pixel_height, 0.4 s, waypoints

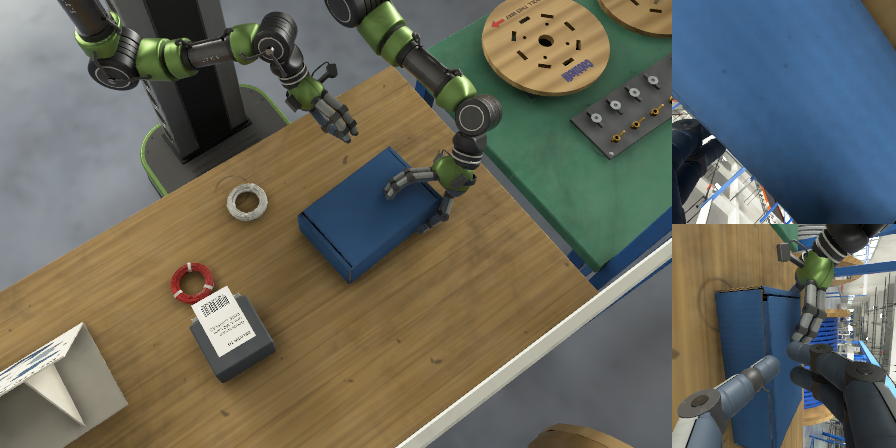R 21 1093 691, 69 37 -62, 28 -93 -25, 6, tips 0 -12 146, 12 11 147, -12 12 147. L 147 1160 552, -77 43 -47, 62 67 -40, 96, tips 0 57 145, 12 -57 146, -12 -56 147. Base. Camera 1217, 0 91 41, 100 0 0

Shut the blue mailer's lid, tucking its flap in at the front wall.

R345133125500500500499t500500500i500500500m500500500 L405211047500500499498t500500500i500507502m500500500 B500500500
